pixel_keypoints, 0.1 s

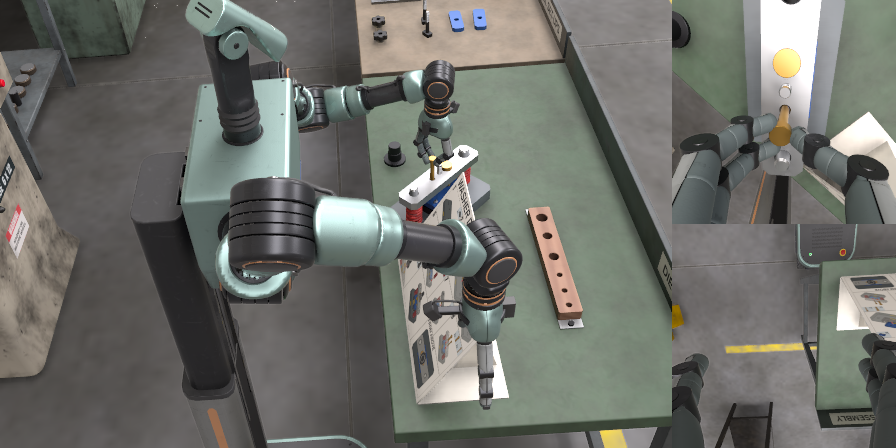R 216 204 1199, 7 71 70, -3 -70 71, 126, tips 0 -75 146, 12 74 147, -12 74 147. L 237 -160 1916, 3 68 74, 71 50 -50, 7, tips 0 13 144, 12 -14 146, -12 -10 146. Base. Camera 2358, -7 -71 -70

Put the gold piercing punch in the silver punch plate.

R644622500647757500632640500i500500500m500500500 L597352507598410507591404505t500472483i500526488m500521489 B500500500
